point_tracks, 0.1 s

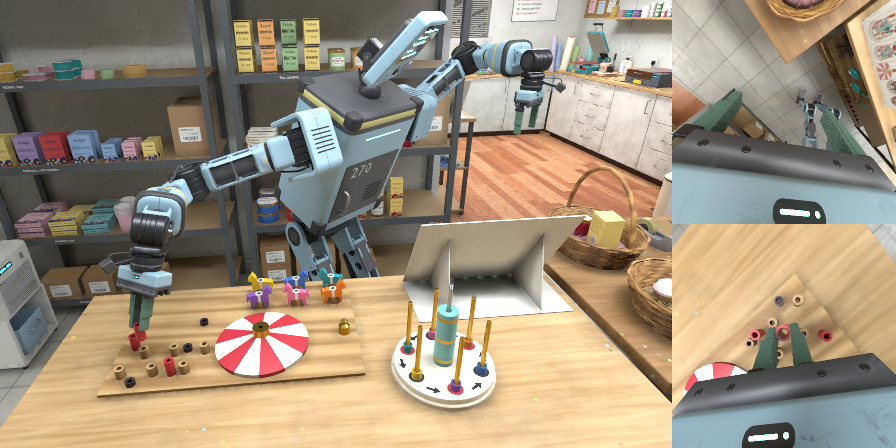R -433 218 946, -15 99 6, -91 -16 37, 19. L 630 -323 1433, 2 90 44, -69 33 -64, 110. Base. Camera 727, -2 -90 -44
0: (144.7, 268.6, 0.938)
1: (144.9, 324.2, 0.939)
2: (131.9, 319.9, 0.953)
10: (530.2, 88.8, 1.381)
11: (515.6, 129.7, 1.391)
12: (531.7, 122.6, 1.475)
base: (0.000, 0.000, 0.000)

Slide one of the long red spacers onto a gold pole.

0: (165.6, 260.2, 0.931)
1: (163.3, 315.4, 0.935)
2: (155.9, 313.3, 0.942)
10: (530.2, 88.8, 1.381)
11: (515.7, 129.7, 1.391)
12: (531.7, 122.6, 1.475)
